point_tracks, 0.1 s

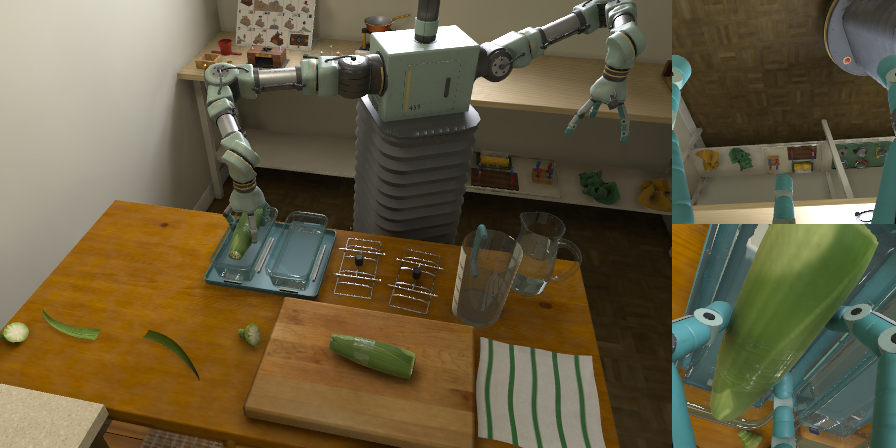R -238 16 1440, 0 76 65, 98 13 -15, 73, tips 0 -51 147, 37 20 146, -36 20 146. L 736 -275 1448, 0 76 65, -97 15 -18, 142, tips 0 82 147, 71 -41 147, -71 -41 147. Base. Camera 1031, 0 -76 -65
0: (245.6, 194.8, 1.362)
1: (234.9, 226.5, 1.447)
2: (266.2, 230.8, 1.433)
3: (0.000, -0.051, 0.147)
4: (0.037, 0.020, 0.146)
5: (-0.036, 0.020, 0.146)
10: (609.1, 86.7, 1.370)
11: (569.0, 129.6, 1.433)
12: (619.4, 122.8, 1.462)
13: (0.000, 0.082, 0.147)
14: (0.071, -0.041, 0.147)
15: (-0.071, -0.041, 0.147)
base: (0.000, 0.000, 0.000)

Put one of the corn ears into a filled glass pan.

0: (245.9, 196.2, 1.365)
1: (237.7, 228.0, 1.449)
2: (263.8, 231.7, 1.437)
3: (0.000, -0.035, 0.145)
4: (0.032, 0.009, 0.144)
5: (-0.031, 0.009, 0.144)
10: (609.2, 86.7, 1.370)
11: (569.0, 129.6, 1.434)
12: (619.4, 122.8, 1.463)
